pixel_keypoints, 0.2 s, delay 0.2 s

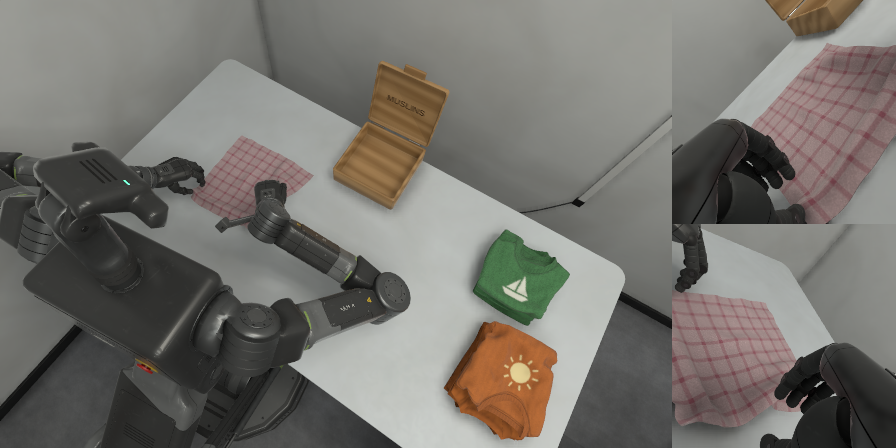R -175 -46 1082, -1 28 96, -17 -95 27, 34, tips 15 22 125, 21 71 125, 4 71 126, -13 72 122, -27 74 110. L -404 -107 1186, 19 27 94, -78 63 -2, 23, tips 15 -28 124, 21 -66 125, 4 -66 125, -12 -67 121, -28 -68 109. Base. Camera 1072, -1 -41 -91

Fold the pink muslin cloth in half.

R425448500434485501431460499t500499500i500499500m500499500r500500500l500501500 L335410493349447492364430495t500504500i500497500m500496500r500497500l500496500 B500500500
